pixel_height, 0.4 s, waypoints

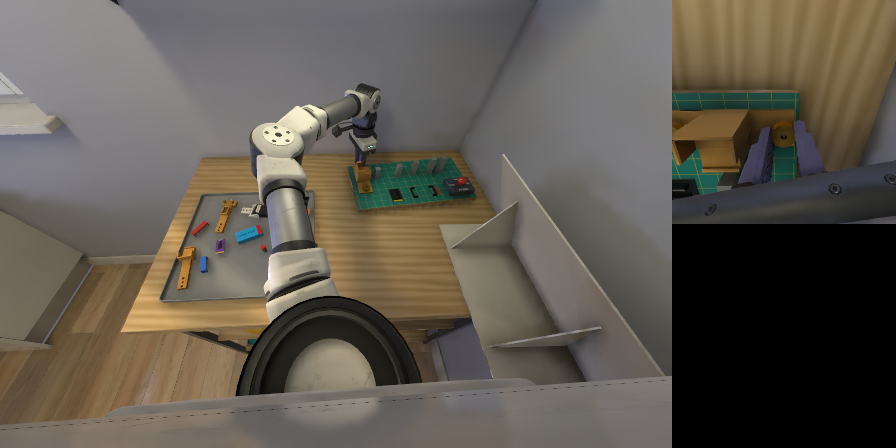R 85 527 646, 0 100 1, -35 0 94, 23. Base. Head -3 54. Camera 570, 0 81 58, 100 0 0

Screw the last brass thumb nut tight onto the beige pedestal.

R358163042500583501477 B500500500
